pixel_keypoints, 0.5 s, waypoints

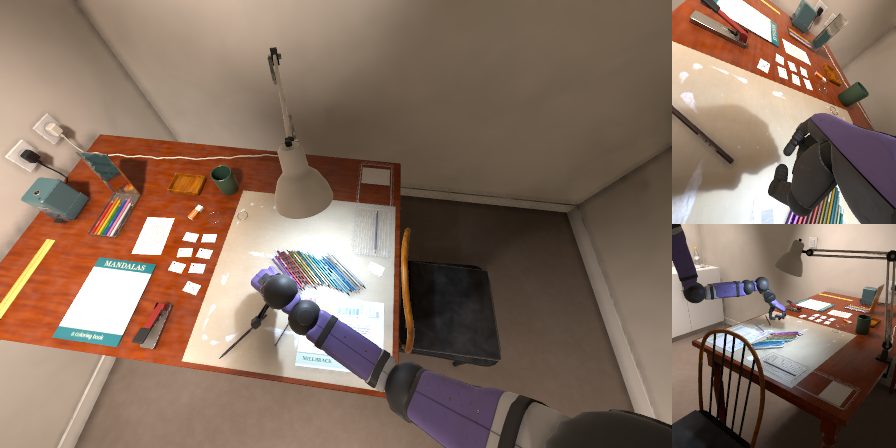R -200 214 781, 10 54 84, -76 -50 41, 1, tips 18 33 104, 19 63 105, 7 36 86, -8 32 78, -18 32 70. Base. Camera 841, 0 -46 -89

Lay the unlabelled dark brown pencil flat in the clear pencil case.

R390657430407667447403659445t500500500i500500501m500500499r500500500l500500500 B500500500
